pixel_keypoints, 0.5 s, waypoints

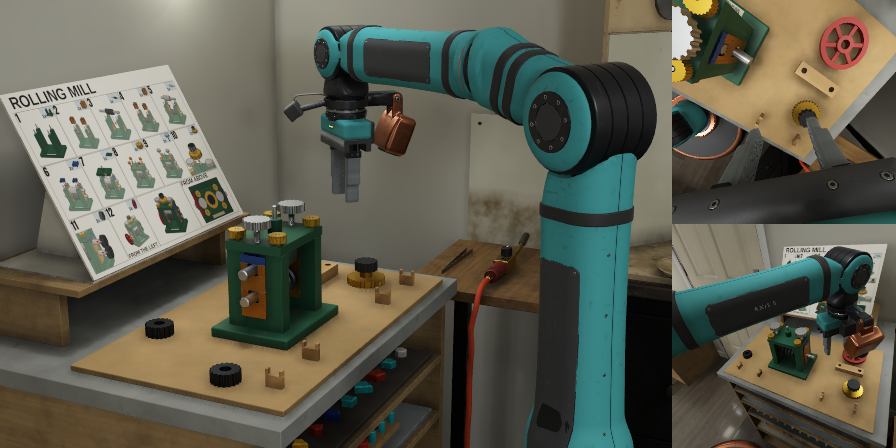R 15 -55 1666, 0 97 26, -34 -24 91, 52. Camera 576, 0 -96 -27

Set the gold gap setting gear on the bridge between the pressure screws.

R529425548537536549521519547
